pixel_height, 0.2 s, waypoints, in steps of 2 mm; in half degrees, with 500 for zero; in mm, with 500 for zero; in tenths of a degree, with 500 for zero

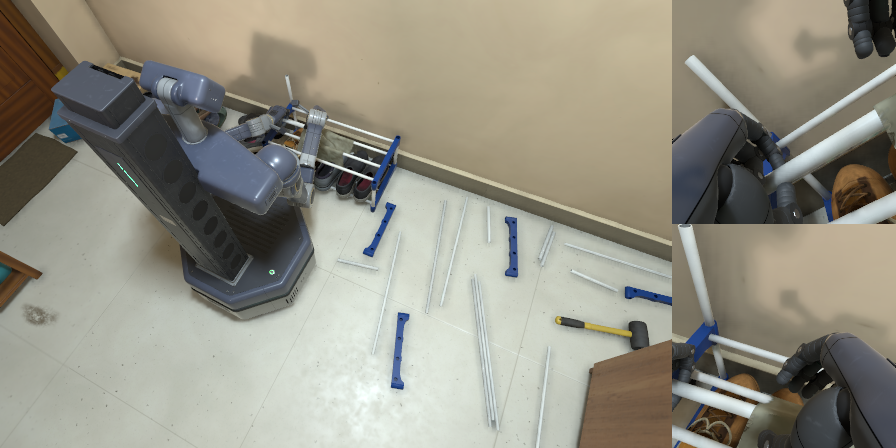R -185 1283 1209, -45 87 21, 44 1 90, 46, tips 15 16 124, 21 77 125, 4 77 125, -12 78 122, -28 79 109. L -298 1340 1269, 18 92 35, -37 39 -84, 2, tips 18 -34 106, 19 -57 108, 6 -45 63, -10 -43 56, -22 -42 51. Base. Camera 1586, -5 88 48, 100 5 0

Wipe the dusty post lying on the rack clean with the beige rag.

R308124139502500500501t500500500i500500500m500500500r500500500l500500500 L285121123500500500498t503482490i504519487m500500500r500500500l501501501 B500500500
